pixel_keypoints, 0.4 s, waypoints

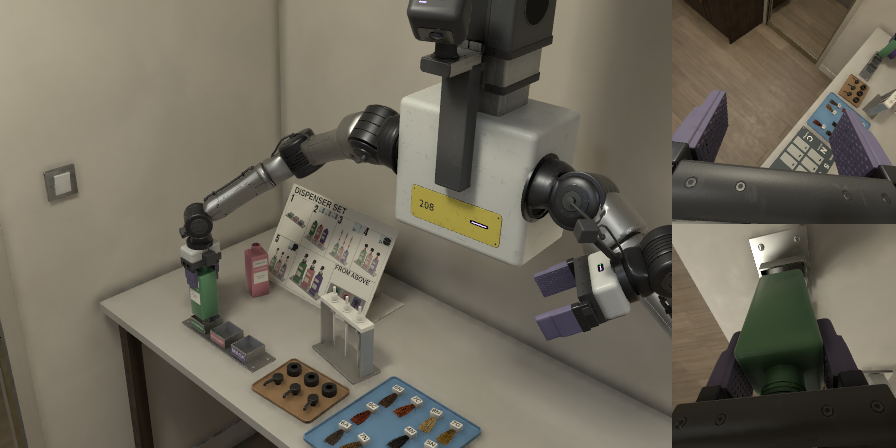R -357 143 2193, -1 88 47, 72 -32 62, 56. L 296 111 1142, -85 36 39, 19 -48 85, 94. Base. Camera 1313, 1 -89 -46

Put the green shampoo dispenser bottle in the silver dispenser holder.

R364521501356586502377573500 B500500500
